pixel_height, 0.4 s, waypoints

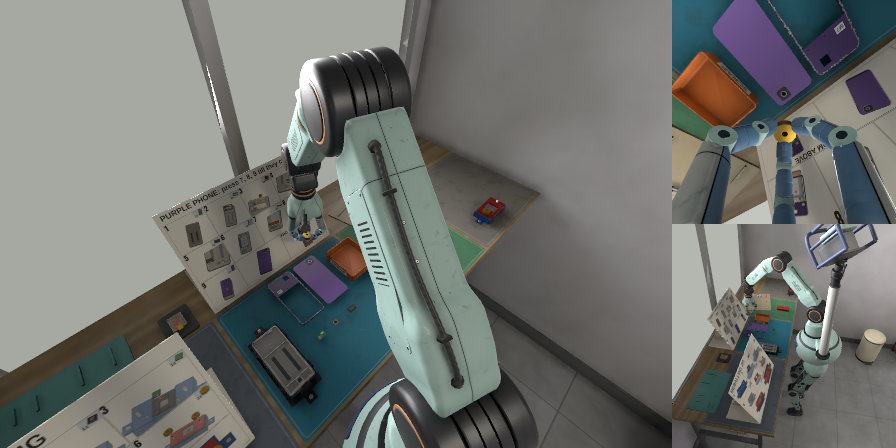R -80 639 571, -1 100 -1, -90 -1 44, 18, tips 0 -17 146, 16 9 147, -14 9 146. Base. Camera 768, 0 72 69, 100 0 0

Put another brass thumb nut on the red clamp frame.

R316226129501491499485t500512494i484491491m514494493 B500500500
